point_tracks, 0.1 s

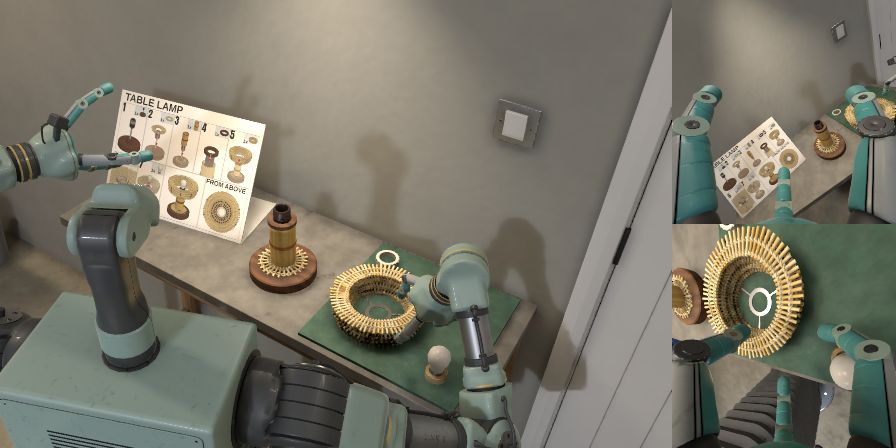R 154 184 1279, -25 44 86, 39 86 -33, 85, tips 0 -51 147, 44 25 147, -44 25 147. L -368 -150 1111, 75 -32 58, 66 47 -59, 142, tips 0 82 147, 71 -41 147, -71 -41 147. Base. Camera 1034, 3 -79 -61
0: (436.5, 295.2, 1.175)
1: (401.7, 292.3, 1.296)
2: (424.9, 340.7, 1.262)
3: (0.000, -0.051, 0.147)
4: (0.044, 0.025, 0.147)
5: (-0.044, 0.025, 0.147)
10: (50.3, 154.0, 1.042)
11: (143.3, 155.0, 1.064)
12: (99.6, 117.7, 1.159)
13: (0.000, 0.082, 0.147)
14: (0.071, -0.041, 0.147)
15: (-0.071, -0.041, 0.147)
base: (0.000, 0.000, 0.000)

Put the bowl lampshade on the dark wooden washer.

0: (431.9, 301.0, 1.194)
1: (398.0, 297.5, 1.315)
2: (420.9, 345.5, 1.280)
4: (0.045, 0.026, 0.147)
5: (-0.045, 0.025, 0.147)
10: (50.3, 154.0, 1.042)
11: (143.3, 155.0, 1.063)
12: (99.6, 117.6, 1.159)
